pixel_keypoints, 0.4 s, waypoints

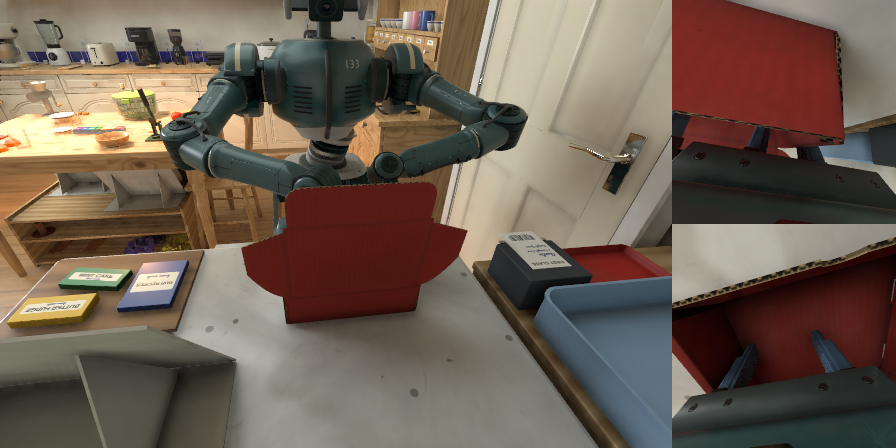R -30 117 616, -1 85 53, 99 -6 10, 75. L 123 94 602, 11 97 -21, 99 -9 10, 30. Base. Camera 448, 1 -84 -54

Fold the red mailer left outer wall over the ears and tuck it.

R482526518459602517507596518 L557488505574578507559580511 B500500500
